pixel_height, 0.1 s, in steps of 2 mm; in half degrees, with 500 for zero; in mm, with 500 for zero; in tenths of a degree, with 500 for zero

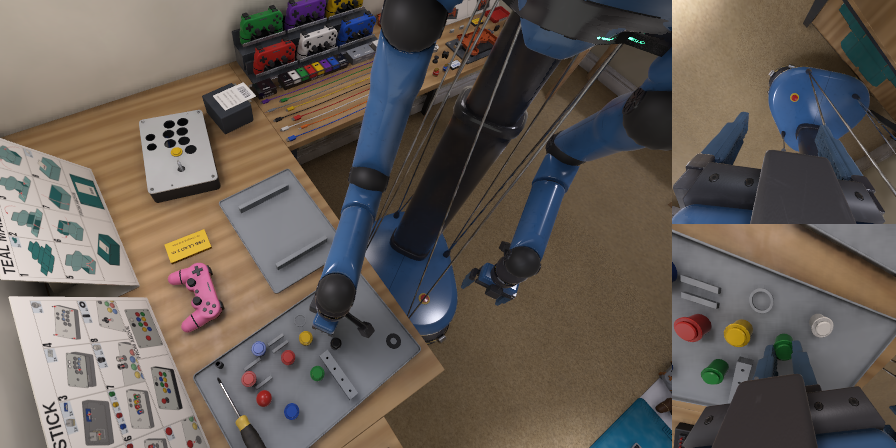R 55 909 221, 0 100 1, 39 0 92, 24. L 506 1000 336, 0 100 0, -89 0 45, 94. Base. Camera 1734, 7 88 47, 100 -8 0

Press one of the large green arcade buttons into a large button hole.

R327318422500500500492 L481291367 B500500500
